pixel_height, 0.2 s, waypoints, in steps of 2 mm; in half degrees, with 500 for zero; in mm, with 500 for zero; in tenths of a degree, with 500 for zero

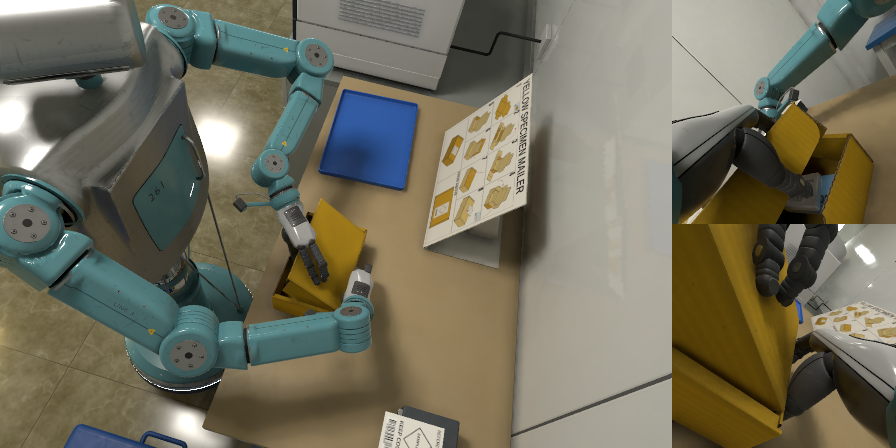R 109 967 430, 0 98 21, 34 -20 92, 87, tips 16 -5 124, 22 97 126, 4 99 125. L -1 883 455, 22 90 -38, -51 44 74, 84, tips 16 1 126, 21 -98 127, 4 -100 126. Base. Camera 1843, 6 84 54, 100 -7 0

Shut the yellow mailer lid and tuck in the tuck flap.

R352293438500500500501t501500500i500501499m500500500 L304267478506499500503t499502500i500500500m500498500
